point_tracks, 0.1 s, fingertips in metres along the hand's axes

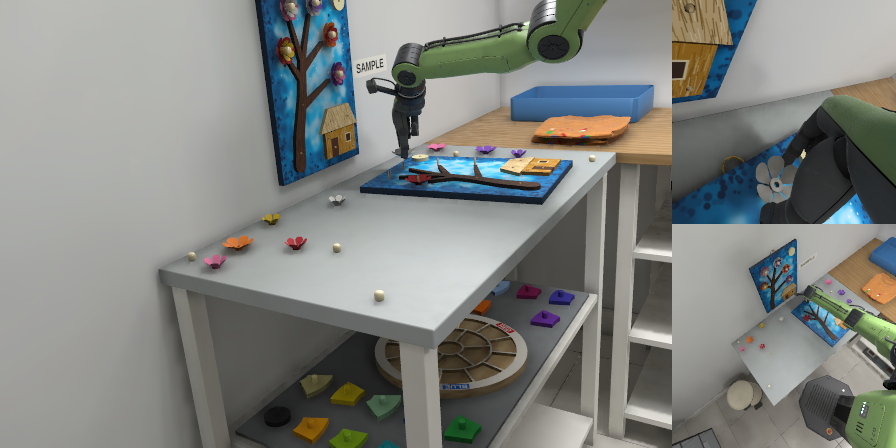R 152 -167 1444, 8 94 32, 2 -33 95, 25, tips 15 18 124, 15 73 125, 6 44 71, -10 40 64. Base. Camera 379, -10 -94 -32
0: (400.1, 95.2, 1.405)
1: (403.3, 151.1, 1.422)
2: (401.8, 146.7, 1.465)
3 thumb: (0.015, 0.018, 0.124)
4 index: (0.015, 0.073, 0.125)
5 middle: (0.006, 0.044, 0.071)
6 ring: (-0.010, 0.040, 0.064)
base: (0.000, 0.000, 0.000)

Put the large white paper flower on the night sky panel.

0: (398.3, 97.8, 1.407)
1: (401.7, 153.4, 1.426)
2: (399.7, 149.4, 1.465)
3 thumb: (0.015, 0.020, 0.124)
4 index: (0.015, 0.071, 0.125)
5 middle: (0.006, 0.044, 0.072)
